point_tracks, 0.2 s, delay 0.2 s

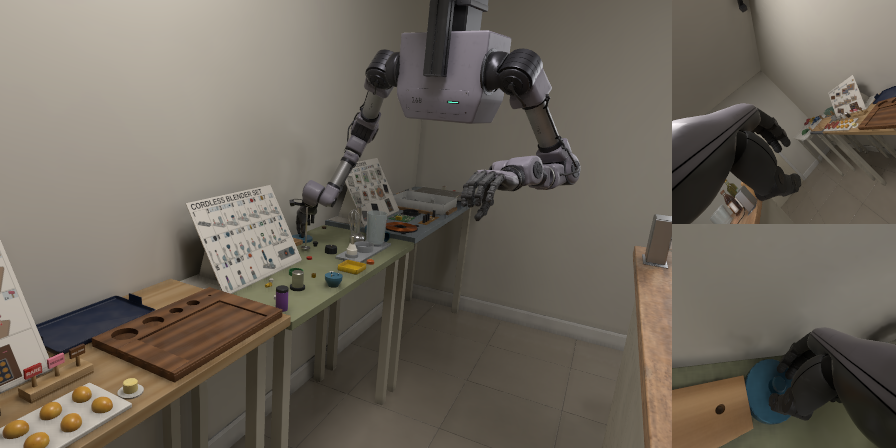R -143 35 2099, -5 97 25, -27 -26 93, 31, tips 15 25 124, 23 70 125, 5 70 125, -11 40 66, -27 37 59. L 323 -36 1176, -48 82 -31, 59 56 58, 40, tips 15 -19 124, 23 -74 125, 5 -75 125, -13 -75 122, -34 -75 109. Base. Camera 1393, 6 -97 -26
0: (302.0, 203.3, 2.069)
1: (302.3, 232.9, 2.076)
2: (299.8, 229.6, 2.122)
3: (0.015, 0.025, 0.124)
4: (0.023, 0.070, 0.125)
5: (0.005, 0.070, 0.125)
6: (-0.011, 0.040, 0.066)
7: (-0.027, 0.037, 0.059)
10: (491.9, 167.3, 1.213)
11: (477.9, 214.9, 1.194)
12: (466.9, 200.1, 1.158)
13: (0.015, -0.019, 0.124)
14: (0.023, -0.074, 0.125)
15: (0.005, -0.075, 0.125)
16: (-0.013, -0.075, 0.122)
17: (-0.034, -0.075, 0.109)
base: (0.000, 0.000, 0.000)

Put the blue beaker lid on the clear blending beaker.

0: (302.0, 204.9, 2.070)
1: (301.5, 233.6, 2.089)
2: (300.3, 231.9, 2.112)
3: (0.015, 0.032, 0.124)
4: (0.022, 0.062, 0.125)
5: (0.005, 0.061, 0.125)
10: (491.8, 167.4, 1.213)
11: (477.8, 214.9, 1.194)
12: (466.8, 200.1, 1.159)
15: (0.005, -0.074, 0.125)
16: (-0.014, -0.075, 0.122)
17: (-0.034, -0.075, 0.110)
